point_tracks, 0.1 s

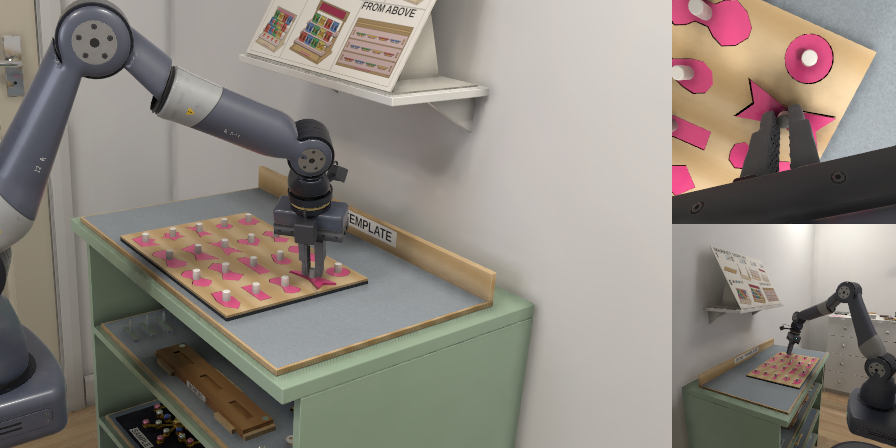R -38 71 1357, 1 82 57, 97 12 -20, 11. Base. Camera 568, 5 -94 -34
0: (309.8, 205.0, 1.289)
1: (302.7, 264.8, 1.360)
2: (321.1, 267.3, 1.354)
base: (0.000, 0.000, 0.000)

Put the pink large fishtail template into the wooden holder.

0: (309.5, 205.0, 1.290)
1: (303.5, 264.9, 1.361)
2: (319.7, 267.1, 1.356)
